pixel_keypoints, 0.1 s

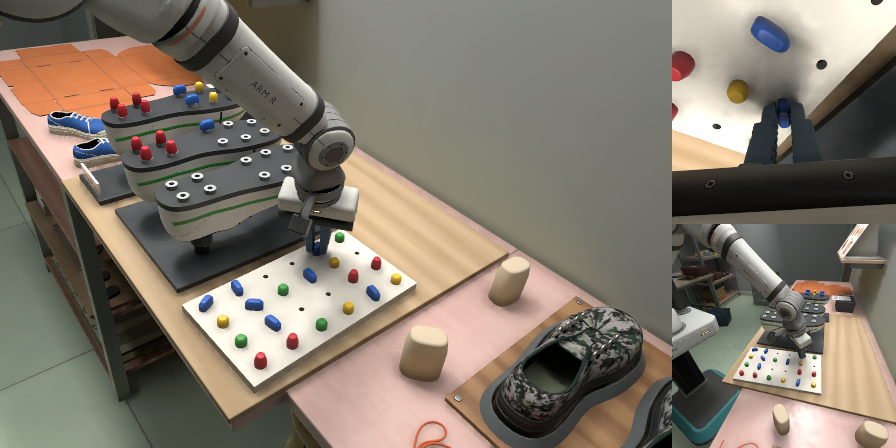R -30 33 827, -5 65 76, -98 -17 8, 11. Camera 558, 9 -80 -59

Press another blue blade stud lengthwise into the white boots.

R482448497487527498474524497
